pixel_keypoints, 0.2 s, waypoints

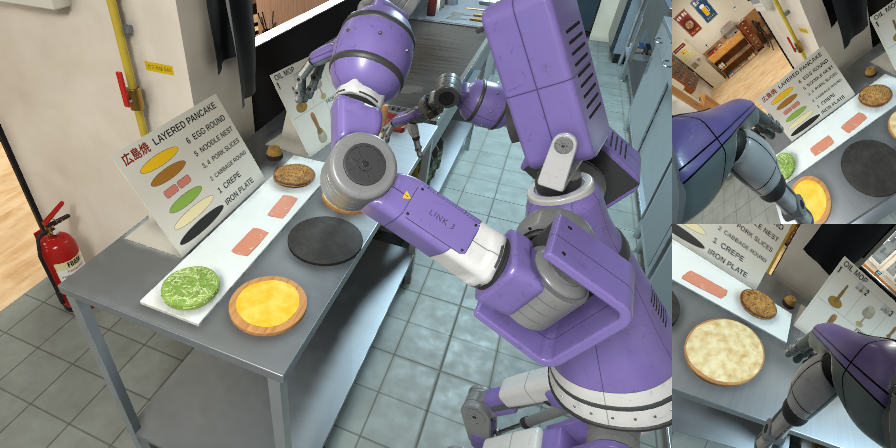R 191 -221 1396, -2 79 61, -84 -34 41, 96, tips 15 -12 123, 21 106 124, 4 106 125, -13 107 122. L -3 -232 895, -2 80 60, 88 30 -37, 96, tips 15 12 123, 21 -106 124, 4 -106 125, -13 -107 122. Base. Camera 824, 2 -80 -60

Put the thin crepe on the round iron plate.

R553350486567413493529396485t500500500r500500500 L498215500 B500500500
